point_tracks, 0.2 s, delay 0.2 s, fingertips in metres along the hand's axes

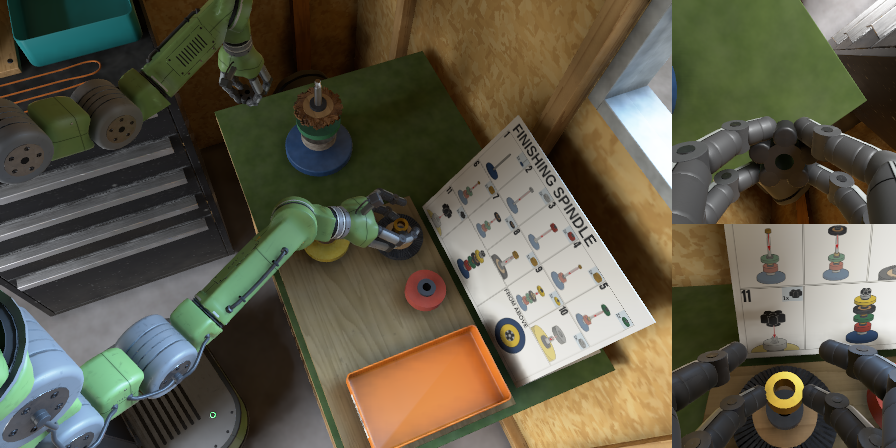R 131 -5 1089, 81 -2 58, 32 85 -42, 49, tips 18 -33 146, 18 33 146, -18 19 147, -18 -19 148. L -204 -299 1256, -2 44 90, -95 -29 12, 10, tips 19 13 146, 18 -13 146, -18 -22 147, -18 23 146. Base. Camera 1073, 2 -44 -90
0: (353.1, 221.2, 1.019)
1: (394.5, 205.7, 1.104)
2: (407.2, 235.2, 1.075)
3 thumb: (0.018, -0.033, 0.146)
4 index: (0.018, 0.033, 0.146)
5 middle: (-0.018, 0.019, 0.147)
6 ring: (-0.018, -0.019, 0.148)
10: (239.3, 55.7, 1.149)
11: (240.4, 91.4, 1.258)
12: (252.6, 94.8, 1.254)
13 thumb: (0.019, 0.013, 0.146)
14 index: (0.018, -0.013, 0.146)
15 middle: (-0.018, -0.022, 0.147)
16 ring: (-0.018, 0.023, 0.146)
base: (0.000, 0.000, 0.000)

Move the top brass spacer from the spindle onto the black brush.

0: (353.5, 223.1, 1.028)
1: (394.6, 207.5, 1.113)
2: (407.3, 237.0, 1.084)
4 index: (0.018, 0.033, 0.147)
5 middle: (-0.018, 0.006, 0.143)
6 ring: (-0.018, -0.006, 0.143)
10: (239.3, 55.7, 1.148)
11: (242.5, 92.0, 1.257)
12: (250.6, 94.3, 1.255)
13 thumb: (0.018, 0.004, 0.142)
14 index: (0.018, -0.001, 0.141)
15 middle: (-0.018, 0.008, 0.133)
16 ring: (-0.018, -0.005, 0.135)
